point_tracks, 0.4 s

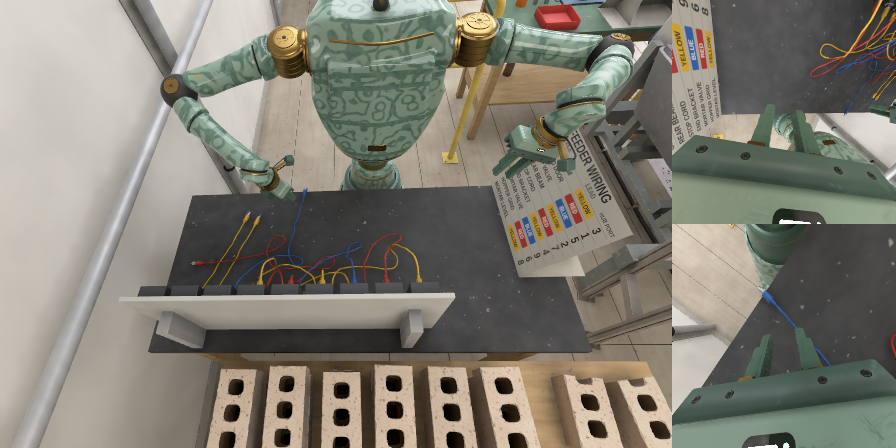R -158 -96 1073, 30 25 92, 75 54 -39, 32. L 414 -129 804, -27 48 84, -96 -18 -21, 26. Base. Camera 969, -7 -51 -86
0: (269.3, 180.2, 0.963)
1: (281.6, 189.8, 1.084)
2: (292.5, 197.7, 1.063)
10: (542.0, 136.7, 0.703)
11: (495.0, 168.6, 0.799)
12: (511.1, 172.6, 0.809)
base: (0.000, 0.000, 0.000)

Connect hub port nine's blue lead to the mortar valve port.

0: (288.7, 175.4, 1.011)
1: (290.9, 181.4, 1.134)
2: (305.5, 182.4, 1.127)
10: (542.0, 136.8, 0.703)
11: (495.0, 168.7, 0.799)
12: (511.1, 172.7, 0.809)
